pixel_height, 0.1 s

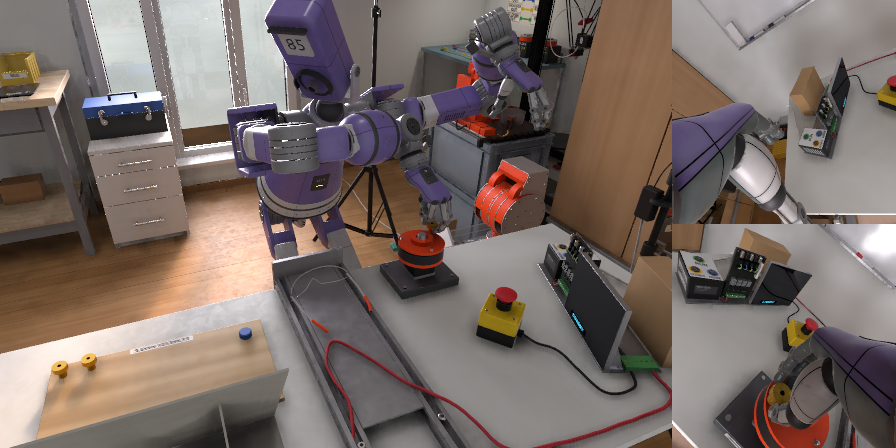R 219 554 956, 0 100 0, 57 0 -82, 25, tips 14 26 125, 24 66 126, 7 66 125, -10 41 59. L 426 353 1103, 0 100 0, -69 0 72, 96, tips 15 12 123, 21 -106 124, 4 -106 125, -13 -107 122. Base. Camera 688, -1 50 87, 100 1 0

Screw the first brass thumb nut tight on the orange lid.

R431223133500438500505t500497500i500503500m500502500r500500500 L515118335500500500500 B500500500
